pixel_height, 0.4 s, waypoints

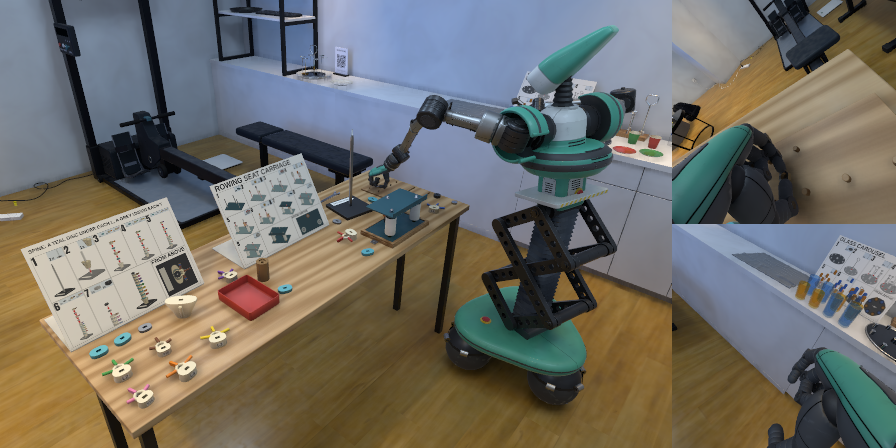R 883 771 2270, -32 94 13, 36 0 93, 34, tips 16 13 110, 15 80 110, 6 44 74, -10 40 66, -21 39 60. L 199 929 1972, 0 100 -1, 86 0 -51, 2, tips 18 -34 106, 18 -58 107, 7 -44 67, -9 -41 60, -22 -41 54. Base. Camera 940, 0 49 87, 100 -1 0

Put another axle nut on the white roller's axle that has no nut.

R512134169500500500501t500500500i500500500m500500500r500500499l500500499 L382179073500529500498t500498499i500503499m500500500r500500501l500500500 B500500500
